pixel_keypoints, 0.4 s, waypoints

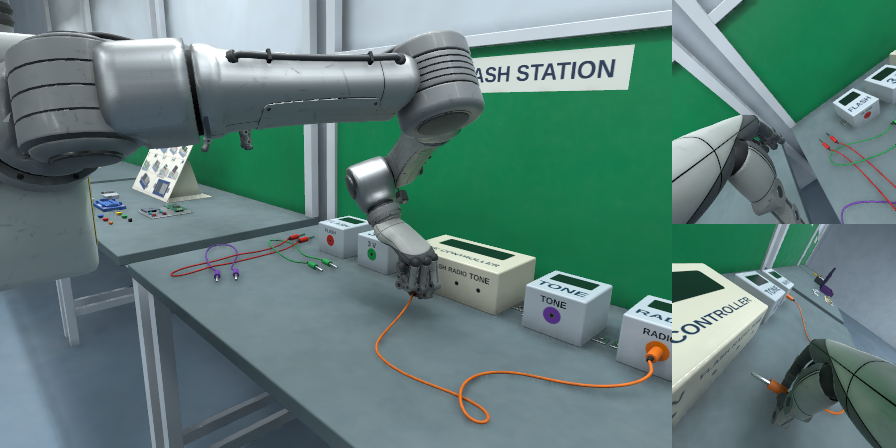R 147 134 858, 3 96 29, 61 21 -76, 0, tips 18 41 121, 19 63 122, 7 47 71, -11 45 63. L -287 -207 1222, 0 97 25, -76 16 -63, 104, tips 9 10 133, 25 -112 135, 7 -113 135, -11 -113 131. Base. Camera 376, 0 -97 -25

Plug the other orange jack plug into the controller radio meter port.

R586503427571590449580597450t504533480i507467477m500501496r500501497 L389313499370385499412381499
